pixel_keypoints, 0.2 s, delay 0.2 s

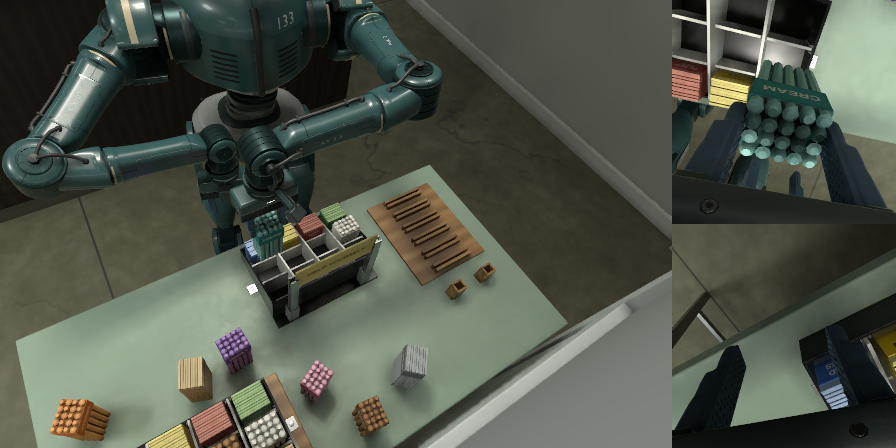R -252 -33 993, -8 62 78, 97 -15 21, 60. L -137 1 817, -10 54 83, -85 38 -36, 53. Base. Camera 957, 10 -54 -83

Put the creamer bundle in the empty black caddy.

R351466448342515459378513455 L428449510415513511446493508 B500500500
